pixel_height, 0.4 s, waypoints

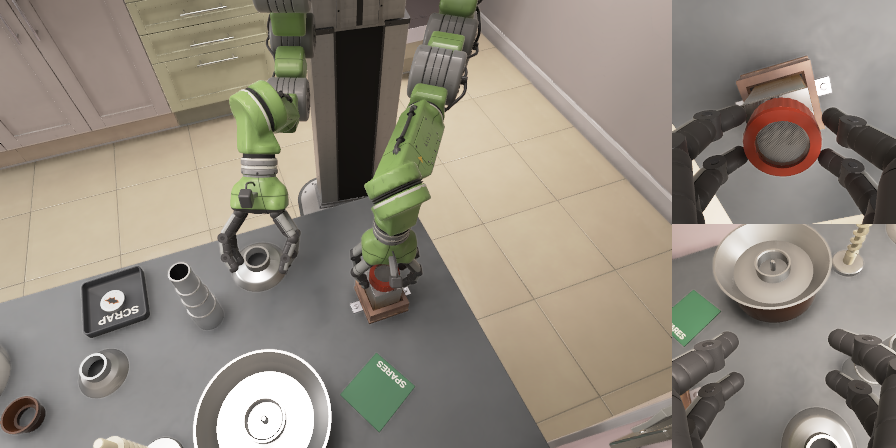R -141 627 358, -4 73 -68, -100 0 6, 68, tips 18 -42 147, 18 42 147, -18 42 147, -18 -42 147. L 79 716 380, 0 100 1, -100 0 -3, 57, tips 18 36 147, 18 -37 147, -18 -37 147, -18 37 146. Base. Camera 828, -2 82 57, 100 2 0

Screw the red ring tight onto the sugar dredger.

R260261201500500500501t500499500m500500500r500500500 L383273111500500500473t500492500i500504499m500511500r500491501 B500500500
